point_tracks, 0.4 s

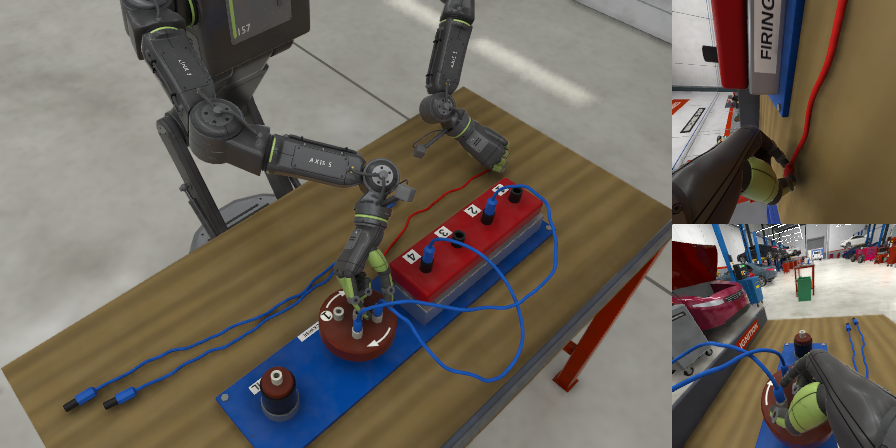R 71 141 1029, 39 91 16, -82 42 -39, 16, tips 15 25 124, 15 69 126, 6 43 74, -10 40 66, -22 39 60. L 389 -145 1440, 59 18 79, -54 -64 55, 4, tips 15 -34 124, 16 -60 125, 7 -45 63, -10 -43 56, -22 -42 51. Base. Camera 1004, 0 -66 -76
0: (349.3, 241.8, 1.010)
1: (384.2, 299.9, 1.036)
2: (367.6, 309.7, 1.022)
3: (0.015, 0.025, 0.124)
4: (0.015, 0.069, 0.126)
5: (0.006, 0.043, 0.074)
6: (-0.010, 0.040, 0.066)
7: (-0.022, 0.039, 0.060)
10: (476.4, 148.7, 1.346)
11: (493.2, 159.8, 1.446)
12: (499.8, 165.5, 1.434)
13: (0.015, -0.034, 0.124)
14: (0.016, -0.060, 0.125)
15: (0.007, -0.045, 0.063)
16: (-0.010, -0.043, 0.056)
17: (-0.022, -0.042, 0.051)
base: (0.000, 0.000, 0.000)

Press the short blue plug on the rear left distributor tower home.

0: (350.0, 241.3, 1.010)
1: (384.9, 299.3, 1.036)
2: (368.4, 309.1, 1.022)
3: (0.015, 0.025, 0.125)
6: (-0.010, 0.041, 0.066)
7: (-0.021, 0.039, 0.060)
10: (476.5, 148.8, 1.346)
11: (493.7, 160.3, 1.446)
12: (499.4, 165.1, 1.435)
13: (0.016, -0.043, 0.122)
14: (0.017, -0.052, 0.123)
16: (-0.011, -0.042, 0.056)
17: (-0.022, -0.041, 0.051)
